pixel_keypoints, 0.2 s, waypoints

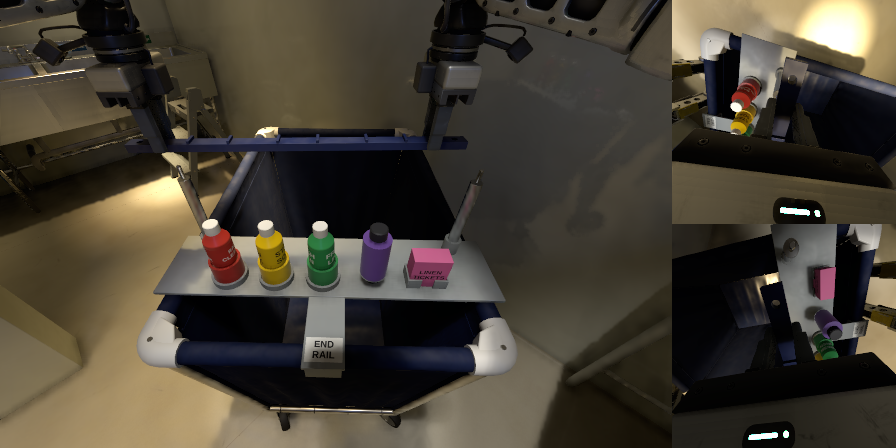R 165 -148 461, 0 75 67, 2 66 -75, 23. L -294 -142 455, 0 74 67, -2 -67 74, 23. Base. Head 0 42. Camera 486, 0 -74 -67

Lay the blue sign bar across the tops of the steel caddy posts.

R617251496594369478599376516 L293254498332372480327379518 B500500500
